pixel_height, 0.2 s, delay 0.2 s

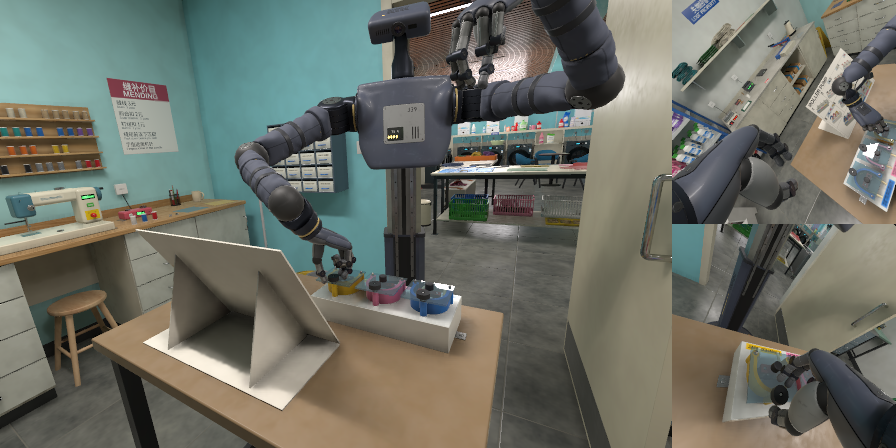R -26 301 690, 1 100 0, 86 -1 51, 34, tips 15 22 124, 24 72 125, 6 71 125, -10 40 66, -22 39 59. L 227 -87 533, 0 100 0, 87 0 50, 25, tips 15 -27 124, 24 -67 125, 6 -66 125, -10 -40 66, -21 -39 59. Base. Camera 415, -2 25 97, 100 7 0

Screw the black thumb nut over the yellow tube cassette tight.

R332273116500500500499t500500500i500500500m500500500r500500500l500500500 L473079502t500500500i500500500m500500500r500500499l500500500 B500500500
